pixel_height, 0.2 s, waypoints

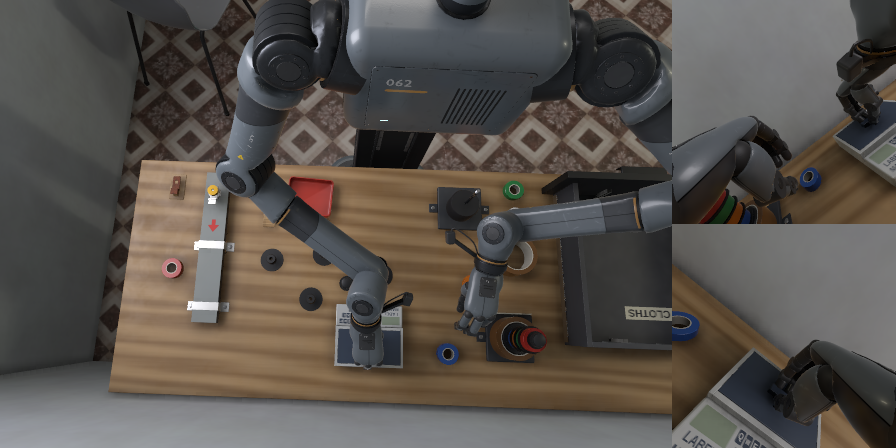R 82 1074 -54, 2 100 -3, 1 -3 -100, 6, tips 17 35 123, 24 58 125, 6 58 124, -14 43 56. L 279 991 17, -10 92 -37, 12 38 92, 23, tips 17 -27 123, 25 -66 124, 6 -66 124, -13 -40 67. Base. Camera 1129, 0 97 22, 100 0 0

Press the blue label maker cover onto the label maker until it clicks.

R369346036501500501494t503523491i499487495m500490495r500500500 L461317136501500500500t500500500i500500500m500500500r500500500 B500500500
